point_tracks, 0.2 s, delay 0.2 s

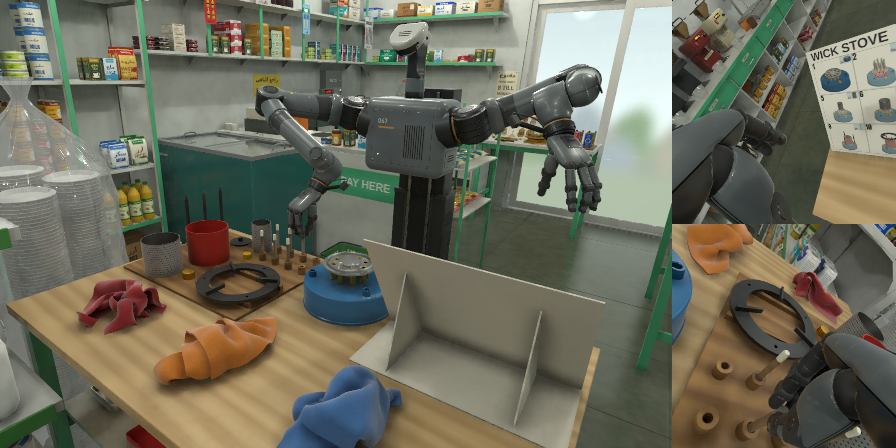R -101 27 1338, -2 94 33, -82 18 -55, 3, tips 17 34 124, 24 54 125, 6 53 125, -13 40 66. L 484 -56 935, -2 94 33, -18 -33 93, 96, tips 17 13 122, 29 -106 123, 6 -107 125, -18 -107 121. Camera 579, 2 -94 -33
0: (302.3, 194.3, 1.298)
1: (305.5, 230.9, 1.344)
2: (299.3, 232.2, 1.332)
3: (0.017, 0.034, 0.124)
4: (0.024, 0.054, 0.125)
5: (0.006, 0.053, 0.125)
6: (-0.013, 0.040, 0.066)
10: (568.8, 141.4, 0.895)
11: (541.2, 190.1, 0.989)
12: (576.7, 204.7, 0.881)
13: (0.017, 0.013, 0.122)
14: (0.029, -0.106, 0.123)
15: (0.006, -0.107, 0.125)
16: (-0.018, -0.107, 0.121)

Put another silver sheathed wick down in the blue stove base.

0: (302.4, 192.7, 1.296)
1: (305.3, 229.4, 1.342)
2: (299.8, 230.6, 1.331)
3: (0.018, 0.045, 0.120)
4: (0.024, 0.050, 0.123)
5: (0.006, 0.049, 0.123)
6: (-0.013, 0.040, 0.063)
10: (568.8, 141.5, 0.895)
11: (541.2, 190.2, 0.989)
12: (576.6, 204.8, 0.881)
